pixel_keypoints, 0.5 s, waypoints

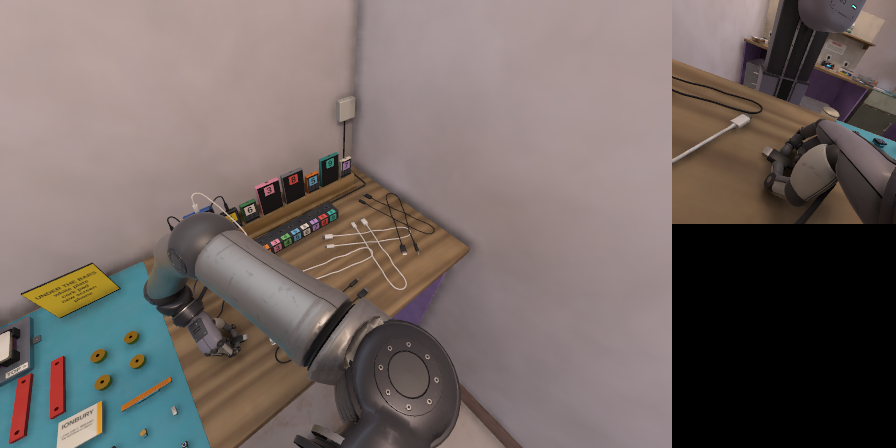R -225 271 630, 49 49 72, 42 59 -69, 5, tips 16 26 90, 15 50 92, 6 37 55, -8 35 49. Base. Head -63 46. Camera 1492, 0 -69 -72

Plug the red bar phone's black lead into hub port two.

R354651475399664474401674482t501517491i503484490m500500498r500500499
